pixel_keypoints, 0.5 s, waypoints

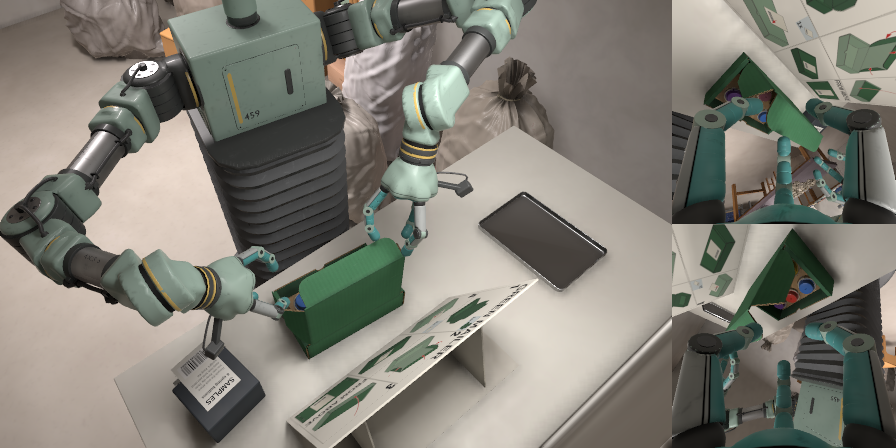R -114 108 818, 46 12 88, -70 -55 45, 56, tips 0 -36 146, 31 18 147, -31 18 147. L 107 24 866, -16 87 47, 39 49 -78, 56, tips 0 36 146, 31 -18 147, -31 -18 147. Base. Camera 937, -5 -63 -78

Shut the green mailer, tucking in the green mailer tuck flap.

R414640461475648469444610465t500500500i500500500m500500500 L626456488590553503572501494t500500501i500500500m500500500 B500500500
